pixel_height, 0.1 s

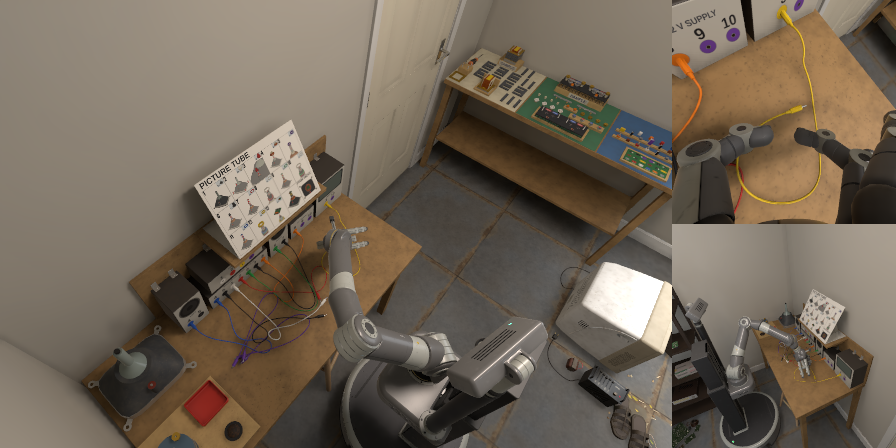R 99 1373 911, 4 83 56, 97 -16 17, 25, tips 0 -25 158, 30 125 157, 0 23 160, -30 119 162. Camera 1460, 6 81 59, 100 -7 0

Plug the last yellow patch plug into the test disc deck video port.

R336239085503530502499t500500500i500500499m500500500r500506494
